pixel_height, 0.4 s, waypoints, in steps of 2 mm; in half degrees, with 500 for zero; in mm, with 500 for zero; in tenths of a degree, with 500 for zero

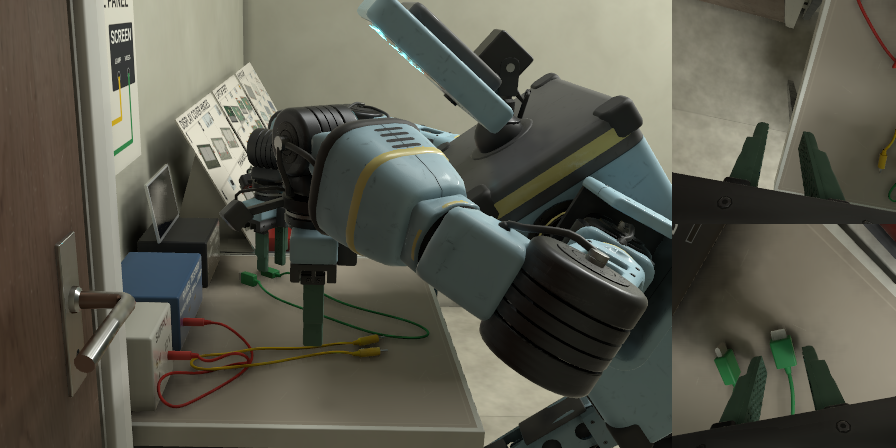R -107 460 1258, -1 100 1, 61 0 79, 36. L -17 345 737, 0 100 0, 0 0 100, 31. Base. Camera 1289, 1 29 96, 100 -2 0

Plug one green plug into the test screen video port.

R271266410500500500500 L312325472
